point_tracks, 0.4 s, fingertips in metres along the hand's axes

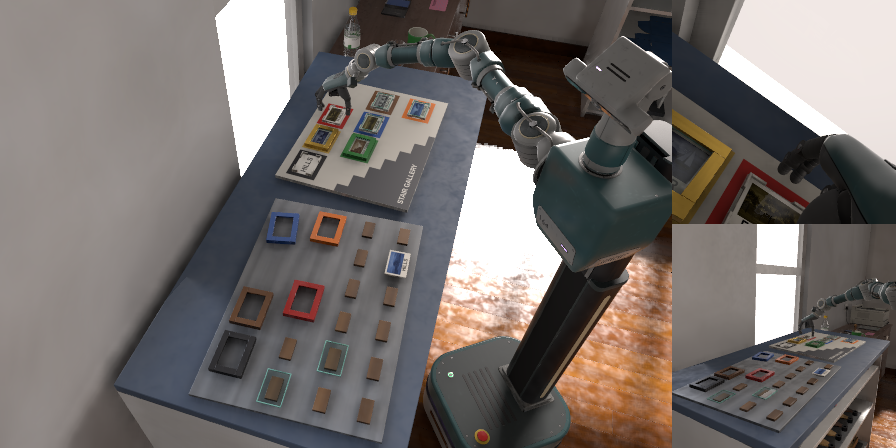R -6 -370 1785, -1 68 73, -94 -26 23, 75, tips 15 0 124, 24 90 126, 6 90 125, -10 41 59, -22 40 53. Base. Camera 1144, 1 -66 -75
0: (333.5, 74.8, 1.696)
1: (346.9, 110.7, 1.774)
2: (319.3, 104.3, 1.795)
3 thumb: (0.015, 0.000, 0.124)
4 index: (0.024, 0.090, 0.126)
5 middle: (0.006, 0.090, 0.125)
6 ring: (-0.010, 0.041, 0.059)
7 little: (-0.022, 0.040, 0.053)
base: (0.000, 0.000, 0.000)

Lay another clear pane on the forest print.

0: (334.3, 83.2, 1.624)
1: (348.6, 120.3, 1.701)
2: (319.1, 113.4, 1.722)
3 thumb: (0.015, 0.001, 0.124)
4 index: (0.024, 0.092, 0.125)
5 middle: (0.006, 0.092, 0.125)
6 ring: (-0.010, 0.041, 0.065)
7 little: (-0.022, 0.040, 0.059)
